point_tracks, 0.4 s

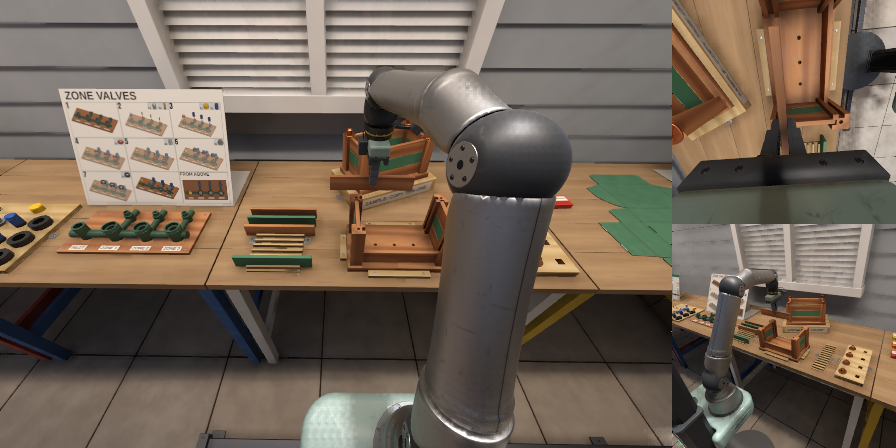R 100 -124 678, 0 71 71, -1 71 -71, 10. Base. Camera 1446, 0 -71 -71
0: (377.1, 134.8, 0.593)
1: (371.3, 174.0, 0.688)
2: (372.3, 180.4, 0.667)
base: (0.000, 0.000, 0.000)

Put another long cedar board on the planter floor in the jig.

0: (409.7, 136.9, 0.609)
1: (400.0, 176.0, 0.701)
2: (401.3, 180.2, 0.686)
